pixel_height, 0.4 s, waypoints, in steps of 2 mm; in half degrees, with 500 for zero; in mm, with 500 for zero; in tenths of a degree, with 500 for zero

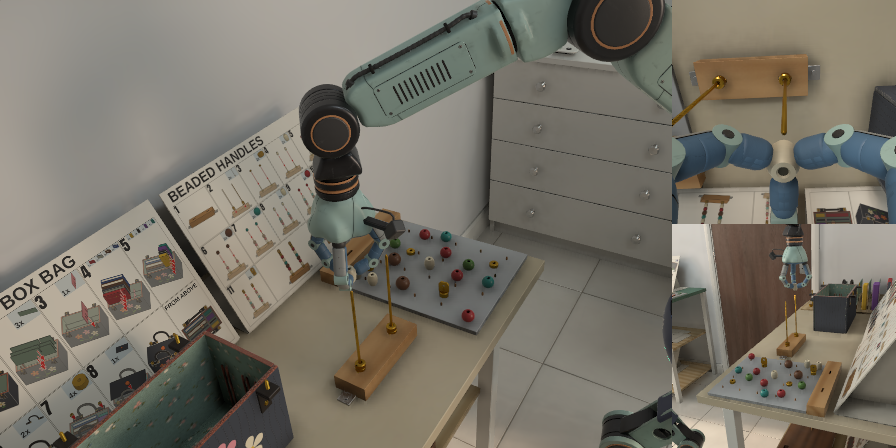R -41 587 728, 1 100 1, -93 1 -38, 15, tips 0 -16 133, 14 8 133, -13 7 132. Base. Camera 1610, -6 56 83, 99 10 0

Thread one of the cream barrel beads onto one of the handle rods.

R349291497500500500485t500502498i496498497m504498498
